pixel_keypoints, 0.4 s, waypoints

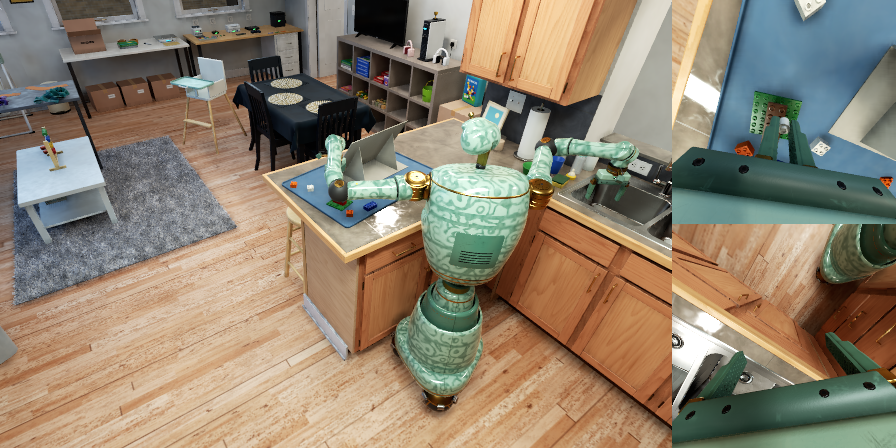R 1145 -117 1687, -1 80 60, -99 -8 9, 110. L -2 -198 1916, 1 80 60, 59 -49 64, 14. Base. Camera 1098, 0 -80 -60

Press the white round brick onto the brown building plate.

R776422500 L497409504499441502497443507 B500500500
